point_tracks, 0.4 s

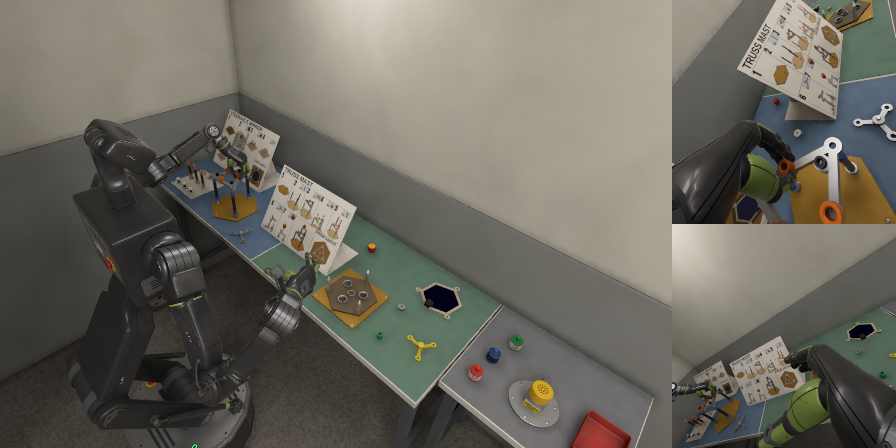R -128 109 1076, -49 -29 82, 86 -29 42, 96, tips 15 -12 123, 21 106 124, 4 106 125, -13 107 122, -28 104 102. L -435 -214 1763, -9 77 63, -99 -12 0, 11, tips 15 -33 124, 24 -58 125, 6 -61 125, -10 -43 56, -22 -42 51. Base. Camera 1141, 4 -78 -63
0: (307.4, 281.1, 0.978)
1: (268.3, 270.2, 1.052)
2: (307.1, 256.2, 1.100)
3: (0.015, -0.012, 0.123)
4: (0.021, 0.106, 0.124)
5: (0.004, 0.106, 0.125)
6: (-0.013, 0.107, 0.122)
7: (-0.028, 0.104, 0.102)
10: (235.8, 151.2, 1.688)
11: (234.0, 174.7, 1.763)
12: (241.0, 175.5, 1.763)
13: (0.015, -0.033, 0.124)
14: (0.024, -0.058, 0.125)
15: (0.006, -0.061, 0.125)
16: (-0.010, -0.043, 0.056)
17: (-0.022, -0.042, 0.051)
base: (0.000, 0.000, 0.000)

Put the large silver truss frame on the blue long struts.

0: (307.5, 281.2, 0.977)
1: (268.4, 270.3, 1.052)
2: (307.3, 256.2, 1.100)
10: (236.0, 150.8, 1.688)
11: (235.3, 174.5, 1.762)
12: (239.8, 175.1, 1.762)
13: (0.019, -0.056, 0.115)
14: (0.022, -0.047, 0.121)
15: (0.006, -0.049, 0.120)
16: (-0.010, -0.043, 0.055)
17: (-0.021, -0.041, 0.052)
